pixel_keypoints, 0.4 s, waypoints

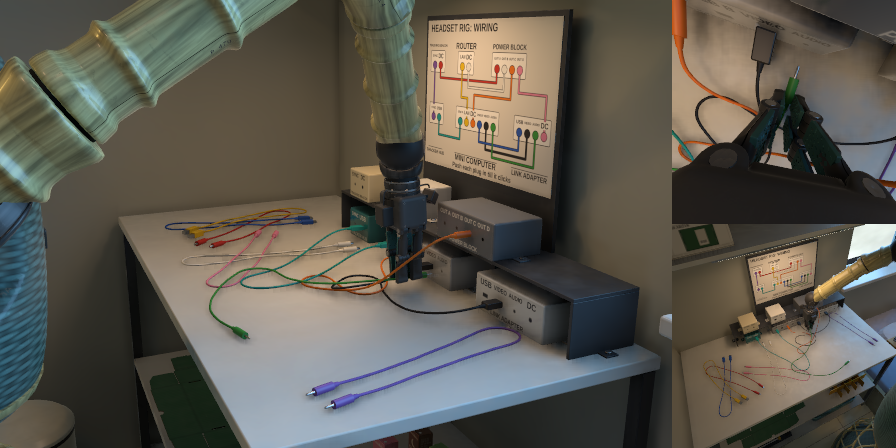R 128 84 1307, 7 96 28, 40 23 -89, 11. Camera 464, -1 -97 -26

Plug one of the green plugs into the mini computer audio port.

R575470506575561503581566510
